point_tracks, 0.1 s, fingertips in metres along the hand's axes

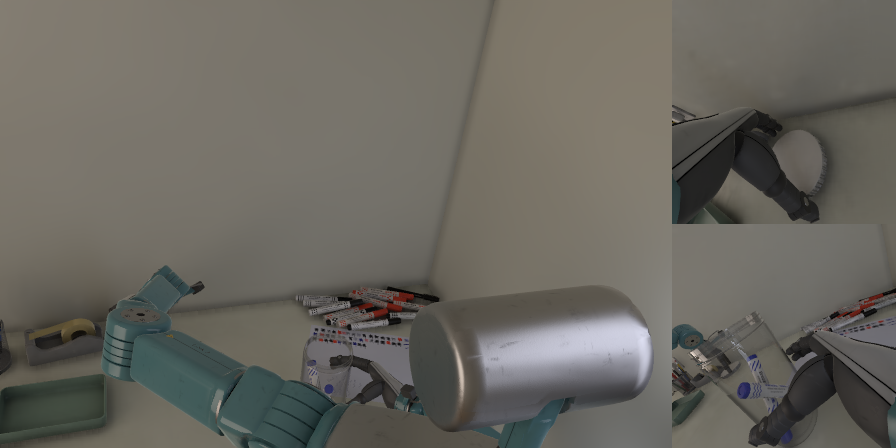R -2 318 1204, -98 19 9, -2 -54 84, 96, tips 15 -17 120, 21 111 121, 4 111 123. L -428 242 1342, -10 84 54, 84 37 -41, 96, tips 15 17 121, 21 -110 122, 4 -111 123. Camera 994, 11 -84 -54
0: (394.4, 374.9, 1.193)
1: (334.8, 408.5, 1.155)
2: (333.4, 363.3, 1.253)
3 thumb: (0.015, -0.017, 0.120)
4 index: (0.021, 0.111, 0.121)
5 middle: (0.004, 0.111, 0.123)
10: (135.6, 291.0, 1.277)
11: (158.6, 345.5, 1.318)
12: (121.0, 322.1, 1.365)
13 thumb: (0.015, 0.017, 0.121)
14 index: (0.021, -0.110, 0.122)
15 middle: (0.004, -0.111, 0.123)

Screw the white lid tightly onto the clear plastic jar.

0: (386.7, 375.1, 1.193)
1: (326.8, 408.7, 1.155)
2: (326.1, 363.5, 1.253)
10: (135.8, 294.0, 1.281)
11: (158.7, 348.2, 1.322)
12: (121.2, 324.8, 1.369)
13 thumb: (0.015, 0.018, 0.120)
14 index: (0.021, -0.111, 0.122)
